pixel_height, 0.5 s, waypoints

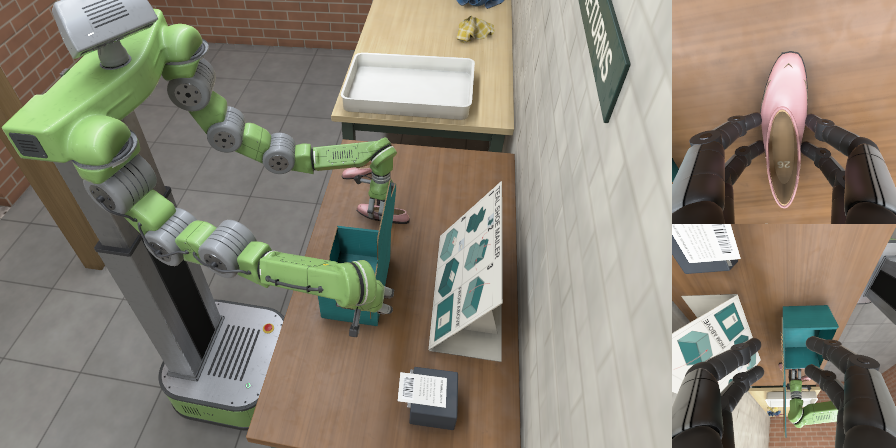R 9 1008 699, 10 88 46, -98 0 21, 49, tips 18 -33 147, 18 33 147, -18 33 147, -18 -33 147. L 73 1279 1246, 0 100 0, 38 0 93, 45, tips 18 30 147, 18 -32 147, -18 -29 147, -18 27 147. Base. Camera 1305, -5 73 68, 100 6 0

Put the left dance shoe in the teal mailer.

R366299297500500500501i500501500m500501500r500499500 L368196116502526497481t500473490i500539485m500538483r500464484 B500500500
